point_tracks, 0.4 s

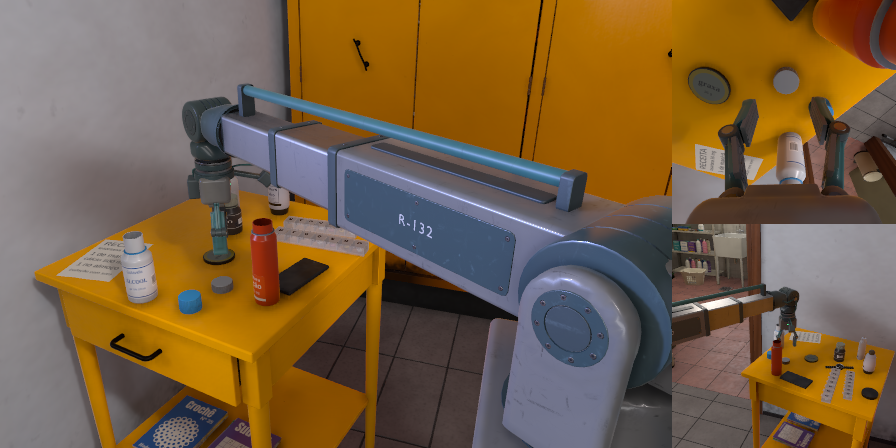R -215 30 1015, 0 91 42, 18 41 -89, 58. Base. Camera 548, 0 -91 -41
0: (213.9, 178.4, 0.965)
1: (219.9, 230.1, 1.050)
2: (219.5, 248.4, 0.981)
base: (0.000, 0.000, 0.000)

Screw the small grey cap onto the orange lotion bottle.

0: (210.1, 203.3, 0.982)
1: (209.1, 253.9, 1.062)
2: (224.0, 270.4, 1.002)
